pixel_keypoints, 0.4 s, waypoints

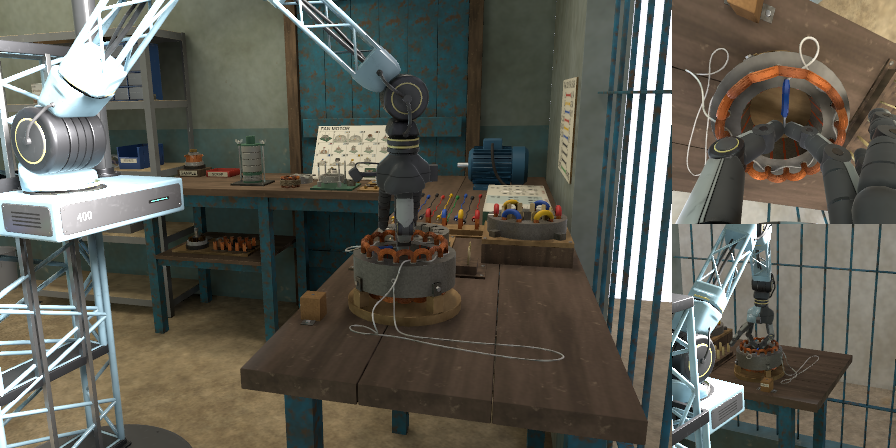R 130 35 1079, 3 96 28, 2 -29 96, 0, tips 0 -12 175, 30 113 166, 0 10 177, -30 113 166. Base. Camera 406, -3 -97 -22

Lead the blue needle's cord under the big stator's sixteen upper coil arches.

R567436499568528497563523502t500507497i500488507m500490496r500487507 B500500500
